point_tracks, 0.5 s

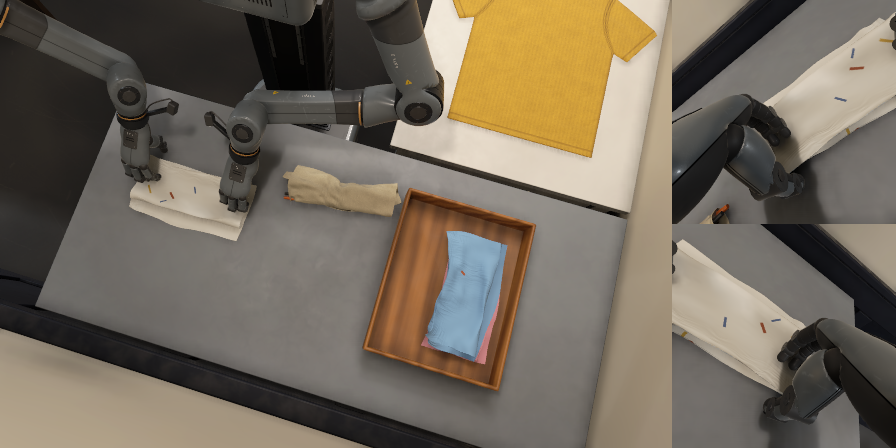R -429 -150 1199, 9 15 99, -31 94 -11, 50, tips 17 13 124, 27 80 125, 6 80 124, -16 80 121. L -235 -88 1186, -4 11 99, 30 -95 12, 50, tips 17 -14 123, 27 -80 125, 6 -80 125, -16 -80 121. Base. Camera 1165, 0 -20 -98
0: (132.5, 146.0, 1.081)
1: (162.1, 147.5, 1.203)
2: (151.8, 174.4, 1.195)
3: (0.017, 0.013, 0.124)
4: (0.027, 0.080, 0.125)
5: (0.006, 0.080, 0.124)
6: (-0.016, 0.080, 0.121)
10: (227.7, 175.8, 1.067)
11: (241.3, 172.4, 1.191)
12: (231.7, 199.8, 1.182)
13: (0.017, -0.014, 0.123)
14: (0.027, -0.080, 0.125)
15: (0.006, -0.080, 0.125)
16: (-0.016, -0.080, 0.121)
base: (0.000, 0.000, 0.000)

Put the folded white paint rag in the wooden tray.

0: (132.9, 146.1, 1.083)
1: (162.6, 147.2, 1.205)
2: (152.4, 174.3, 1.197)
3: (0.017, 0.013, 0.123)
4: (0.026, 0.080, 0.125)
5: (0.006, 0.079, 0.125)
10: (227.9, 175.8, 1.068)
11: (241.5, 172.3, 1.191)
12: (232.0, 199.5, 1.183)
13: (0.017, -0.014, 0.124)
16: (-0.015, -0.080, 0.121)
base: (-0.017, 0.000, 0.000)
